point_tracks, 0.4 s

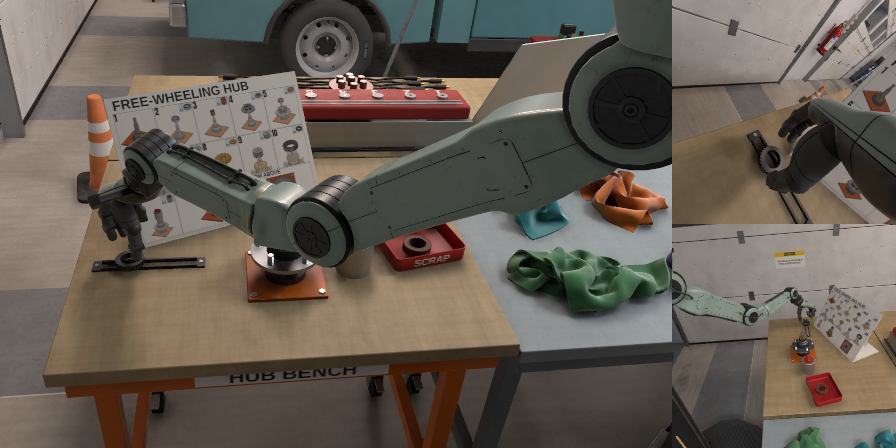R -395 32 1179, -7 83 56, -62 -47 63, 63, tips 19 15 149, 31 97 150, 9 98 150, -14 48 79. Camera 774, 7 -83 -56
0: (117.3, 185.3, 1.112)
1: (134.7, 251.2, 1.153)
2: (116.4, 229.6, 1.205)
3: (0.019, 0.015, 0.149)
4: (0.031, 0.097, 0.150)
5: (0.009, 0.098, 0.150)
6: (-0.014, 0.048, 0.079)

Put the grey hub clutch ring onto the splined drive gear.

0: (120.2, 203.8, 1.133)
1: (135.7, 266.1, 1.179)
2: (120.5, 246.9, 1.223)
3: (0.020, 0.022, 0.149)
4: (0.030, 0.092, 0.150)
5: (0.009, 0.093, 0.150)
